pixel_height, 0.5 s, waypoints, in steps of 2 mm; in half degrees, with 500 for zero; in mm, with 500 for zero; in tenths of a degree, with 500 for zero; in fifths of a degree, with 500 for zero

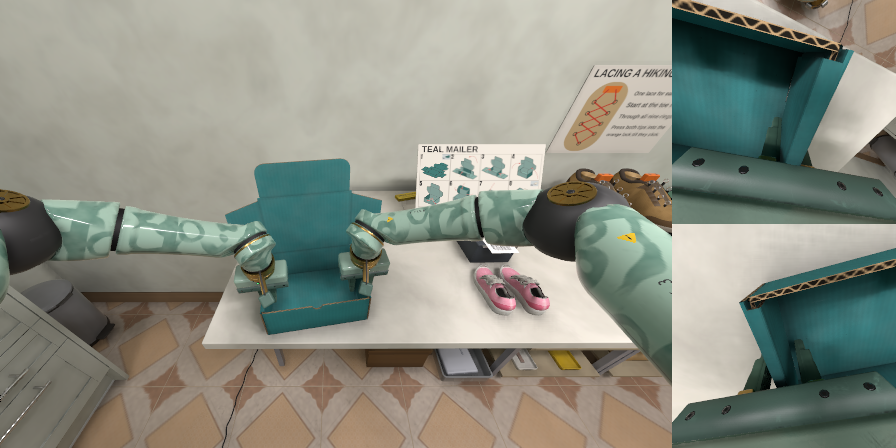R 61 513 397, -2 99 14, -99 0 -16, 30. L -168 526 368, -1 99 11, -99 0 -17, 9. Base. Head 0 38. Camera 1395, 0 62 79, 100 0 0

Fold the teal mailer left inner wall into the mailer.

R358284441501500500510 L269296434501499500531 B500500500 E500501
